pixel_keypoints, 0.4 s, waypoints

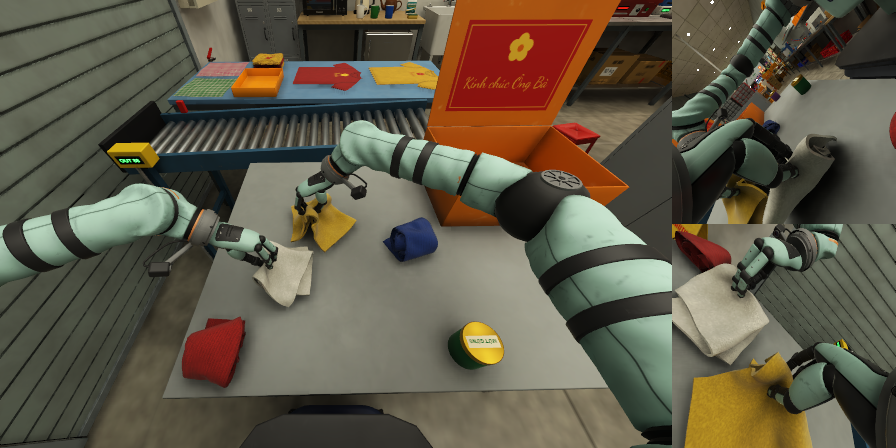R -59 -29 552, -4 64 77, -100 -2 -4, 5, tips 17 32 103, 17 57 104, 3 42 107. L -142 79 453, 28 61 74, -96 19 21, 3, tips 12 -31 104, 18 -46 106, 4 -46 106. Base. Head 0 36. Camera 475, 0 -64 -77

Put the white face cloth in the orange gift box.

R474383393478455412470454412t502532481i500486495m503483490 L386468386426535407434533409t507460476i497530483m500516491
